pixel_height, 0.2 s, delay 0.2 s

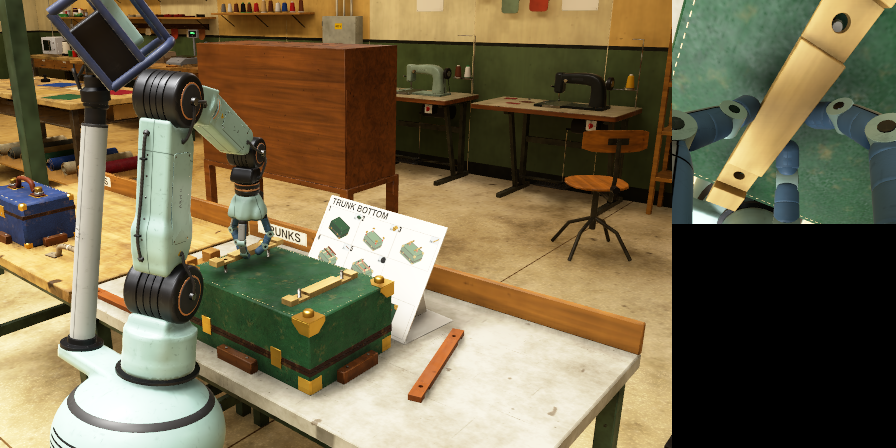R -222 566 1548, -4 100 4, 75 5 -66, 32, tips 0 -27 147, 19 14 144, -18 13 144. Base. Camera 774, 0 31 95, 100 1 0

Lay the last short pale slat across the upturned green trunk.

R247250207500500500485t500511497i497495498m504495498
